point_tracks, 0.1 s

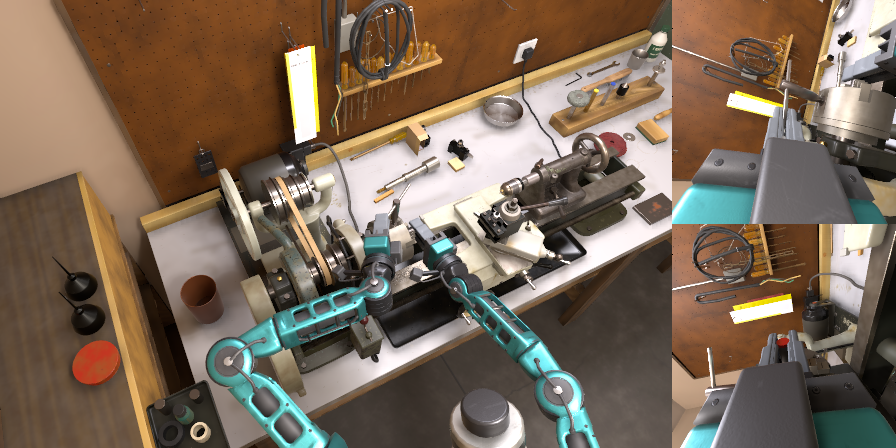R 203 7 1252, -45 -68 58, 6 63 78, 15. L 103 -6 1098, 13 -69 71, 22 72 66, 7. Camera 1352, -2 -56 -83
0: (442.1, 259.5, 1.183)
1: (415.2, 221.3, 1.239)
2: (414.2, 230.0, 1.266)
10: (377.9, 260.6, 1.013)
11: (382.3, 224.6, 1.107)
12: (380.4, 216.1, 1.089)

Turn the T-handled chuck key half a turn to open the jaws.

0: (442.5, 259.6, 1.183)
1: (415.3, 223.2, 1.244)
2: (414.8, 228.1, 1.260)
10: (392.7, 262.5, 1.011)
11: (393.5, 224.4, 1.102)
12: (392.2, 216.4, 1.084)
